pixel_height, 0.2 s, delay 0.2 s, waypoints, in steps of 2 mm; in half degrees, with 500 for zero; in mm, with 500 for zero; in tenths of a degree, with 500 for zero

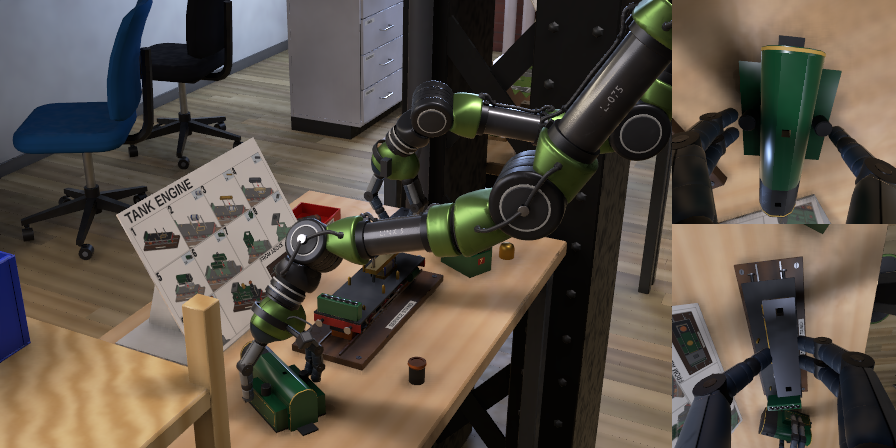R 96 730 1580, 0 100 -1, 87 -1 -49, 22, tips 0 -19 144, 12 20 145, -12 20 145. L -103 864 1260, 0 100 0, -86 0 -52, 99, tips 0 59 146, 12 -57 147, -12 -58 147. Base. Camera 1756, -1 42 91, 100 2 0

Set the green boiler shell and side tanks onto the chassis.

R383219513500498500486t500516493i500486495m500486495 L280380446499499500501t500500500i500500500m500500500 B501500500
